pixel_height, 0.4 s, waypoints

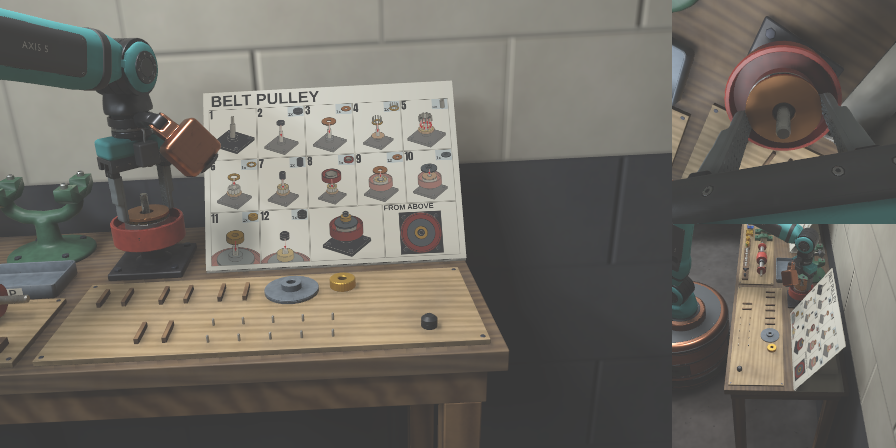R -327 324 953, 0 100 0, 71 0 70, 69. Camera 418, -2 36 93, 100 5 0

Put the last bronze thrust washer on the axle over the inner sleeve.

R145208090500500500490
